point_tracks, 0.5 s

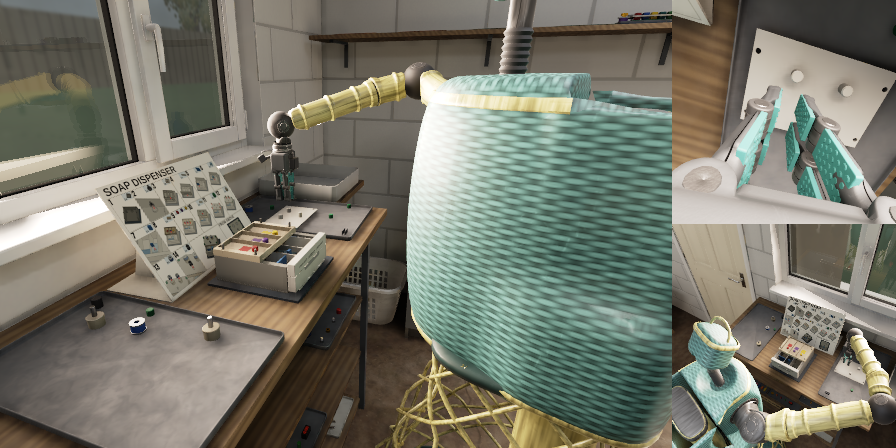R -173 -100 1316, 1 93 36, 32 -34 88, 17. Base. Camera 1397, -1 -93 -37
0: (282.3, 158.7, 1.272)
1: (282.0, 195.1, 1.300)
2: (286.7, 192.1, 1.332)
base: (0.000, 0.000, 0.000)

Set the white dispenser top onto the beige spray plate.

0: (281.2, 165.6, 1.331)
1: (281.0, 200.3, 1.359)
2: (285.4, 197.2, 1.392)
